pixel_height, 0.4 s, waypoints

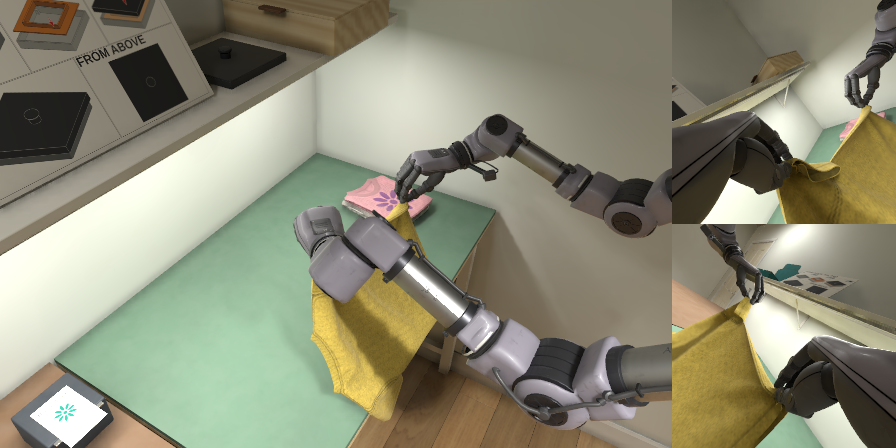R 165 690 990, -51 85 -14, -82 -53 -22, 0, tips 15 46 122, 21 56 125, 5 56 125, -11 50 122, -29 52 110. L -16 620 750, -12 84 53, 17 55 -82, 0, tips 15 -48 121, 22 -60 125, 5 -59 125, -11 -54 122, -30 -55 109. Base. Camera 938, 0 61 79, 100 -1 0

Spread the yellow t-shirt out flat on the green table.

R397196243500501499500t504521489i499484494m500492496r500501500l500500500 L312239311499498499500t503482491i499517493m500506497r500499500l500500500 B500500500
